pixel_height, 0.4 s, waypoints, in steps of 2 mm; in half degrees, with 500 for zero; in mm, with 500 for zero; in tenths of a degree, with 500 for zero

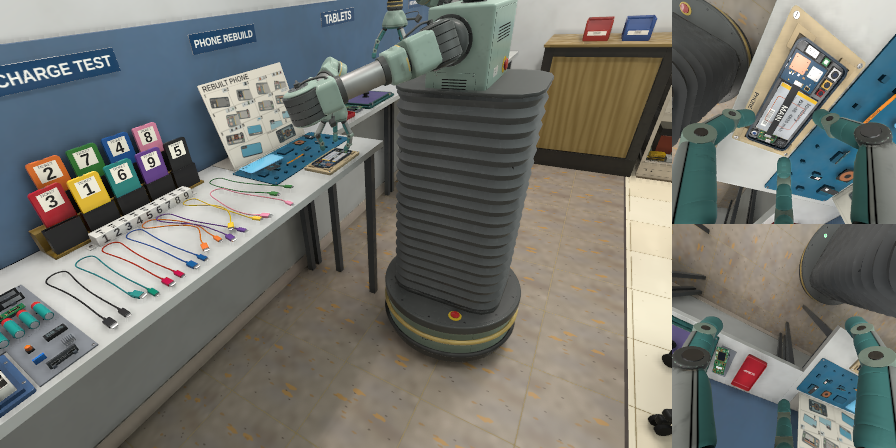R 216 229 1583, 0 100 0, -54 0 -84, 142, tips 0 -82 147, 71 41 147, -71 41 147. L -41 448 1216, -6 99 10, -89 0 -46, 74, tips 0 45 147, 39 -23 147, -39 -23 147. Base. Camera 1310, -4 54 84, 100 8 0

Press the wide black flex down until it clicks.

R394052541500500500500 L346144424495501480499t500500500i500501500m500500500 B500500500
